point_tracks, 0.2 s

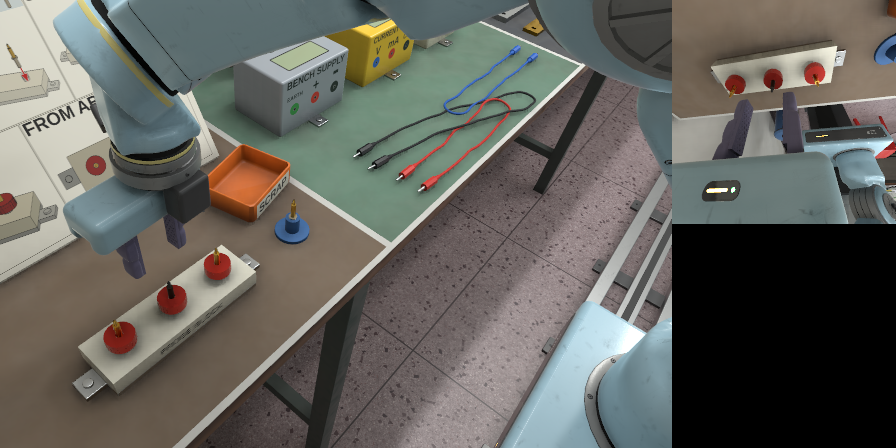R -155 13 492, -11 68 72, 59 -54 60, 37. Camera 490, 11 -68 -72
0: (151.8, 133.5, 0.406)
1: (145.7, 253.9, 0.475)
2: (192.7, 220.1, 0.510)

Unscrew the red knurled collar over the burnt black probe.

0: (164.4, 168.6, 0.424)
1: (156.8, 279.5, 0.493)
2: (201.4, 245.3, 0.528)
